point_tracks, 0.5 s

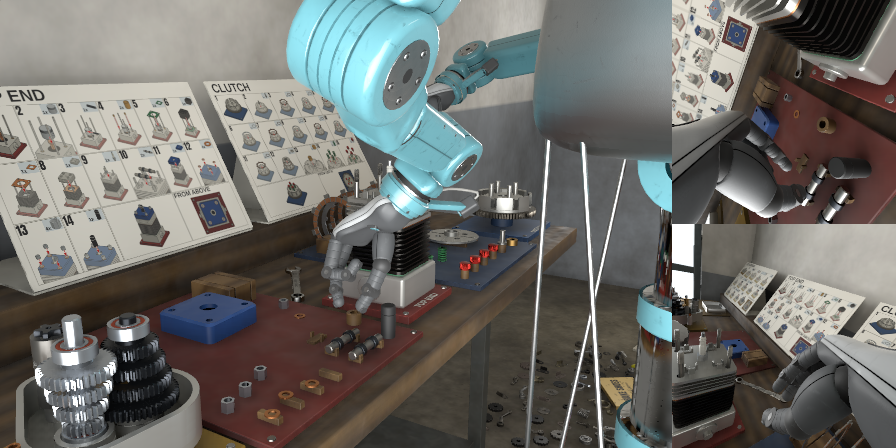R 135 -132 1097, -13 95 -27, -98 -16 -9, 21, tips 15 29 125, 21 65 125, 4 65 125. L 19 96 801, -19 98 -11, 78 8 -61, 10, tips 15 -29 124, 15 -65 125, 6 -43 74. Base. Camera 340, -1 -97 -23
0: (418.3, 85.9, 1.130)
1: (423.5, 149.3, 1.099)
2: (400.8, 145.4, 1.095)
3: (0.015, 0.029, 0.125)
4: (0.021, 0.065, 0.125)
5: (0.004, 0.065, 0.125)
10: (367.0, 206.5, 0.814)
11: (359.3, 299.9, 0.791)
12: (340.3, 296.2, 0.810)
13: (0.015, -0.029, 0.124)
14: (0.015, -0.065, 0.125)
15: (0.006, -0.043, 0.074)
base: (0.000, 0.000, 0.000)

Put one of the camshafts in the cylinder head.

0: (418.3, 85.8, 1.130)
1: (423.4, 149.2, 1.099)
2: (400.8, 145.3, 1.095)
3: (0.016, 0.029, 0.124)
10: (365.7, 221.9, 0.817)
11: (358.1, 315.4, 0.795)
12: (339.1, 311.4, 0.813)
14: (0.015, -0.064, 0.125)
15: (0.006, -0.044, 0.074)
